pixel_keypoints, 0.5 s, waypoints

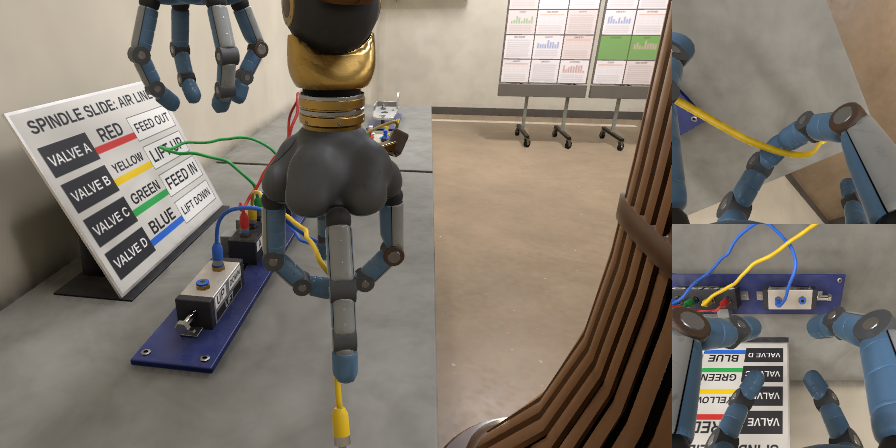R -170 -170 673, 0 93 38, -81 22 -54, 70, tips 0 -44 179, 45 0 179, 0 45 179, -45 0 179. L -3 75 543, 1 93 38, 100 -4 8, 0, tips 0 6 161, 115 0 177, 0 -6 161, -115 0 177. Base. Camera 414, 0 -93 -38

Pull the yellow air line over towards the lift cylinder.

R360155500403300502334309498t500501500i500500500m500500500r499500500 L495445498505607498486608498t500483483i501500499m500528472r499500500 B500500500
